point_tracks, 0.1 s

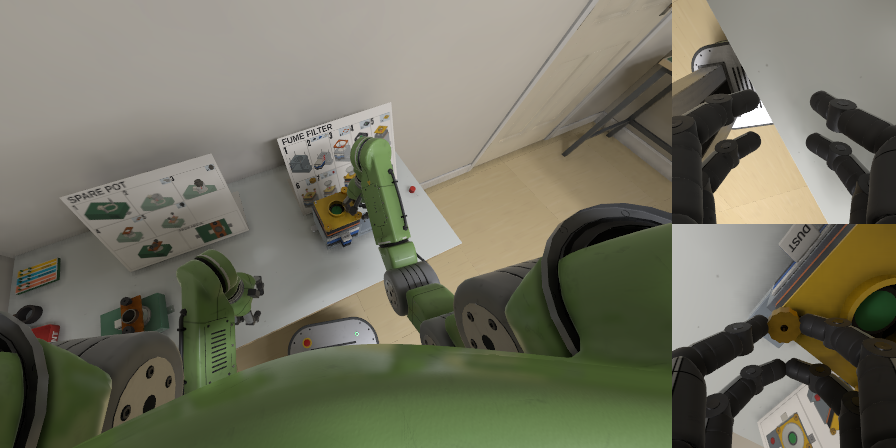R 79 -45 800, 0 45 89, -92 -35 17, 20, tips 18 -17 147, 18 18 146, -18 8 143, -18 -6 143. L -220 205 652, 0 45 89, 2 -89 45, 37, tips 19 26 146, 18 -26 147, -18 -26 147, -18 26 147. Base. Camera 855, 0 -45 -89
0: (363.7, 187.4, 0.693)
1: (365.5, 211.1, 0.797)
2: (353.9, 206.9, 0.803)
3: (0.018, -0.017, 0.147)
4: (0.018, 0.018, 0.146)
5: (-0.018, 0.008, 0.143)
6: (-0.018, -0.006, 0.143)
10: (234.3, 292.1, 0.545)
11: (252.7, 290.5, 0.665)
12: (249.0, 312.9, 0.639)
13: (0.019, 0.026, 0.146)
14: (0.018, -0.026, 0.147)
15: (-0.018, -0.026, 0.147)
16: (-0.018, 0.026, 0.147)
base: (0.000, 0.000, 0.000)

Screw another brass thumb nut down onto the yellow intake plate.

0: (366.3, 188.9, 0.690)
1: (364.4, 212.9, 0.793)
2: (359.4, 207.8, 0.801)
3: (0.018, -0.003, 0.141)
4: (0.018, -0.004, 0.137)
5: (-0.018, -0.002, 0.138)
6: (-0.018, 0.005, 0.138)
10: (234.4, 292.0, 0.545)
11: (252.7, 290.3, 0.665)
12: (249.0, 312.9, 0.639)
13: (0.019, 0.027, 0.146)
14: (0.018, -0.027, 0.147)
15: (-0.018, -0.026, 0.146)
16: (-0.018, 0.026, 0.146)
